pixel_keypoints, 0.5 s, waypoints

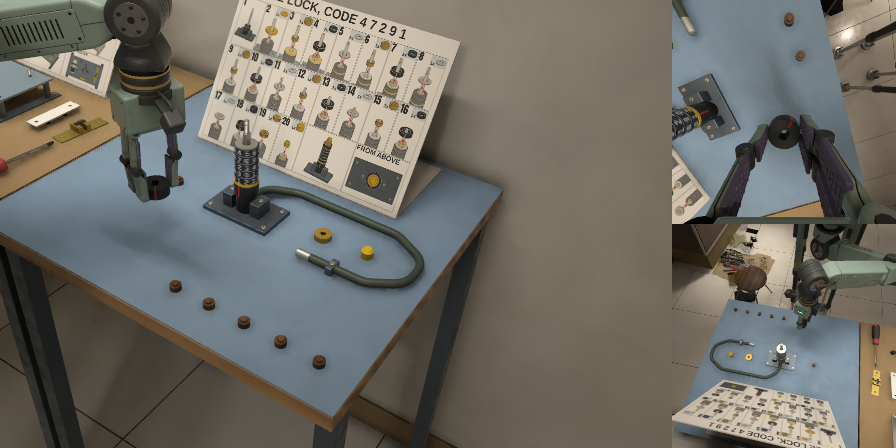R -258 -65 972, -8 79 60, -79 32 -53, 38. Base. Camera 679, 8 -79 -61

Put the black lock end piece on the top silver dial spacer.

R385215503405336490368332517 B500500500
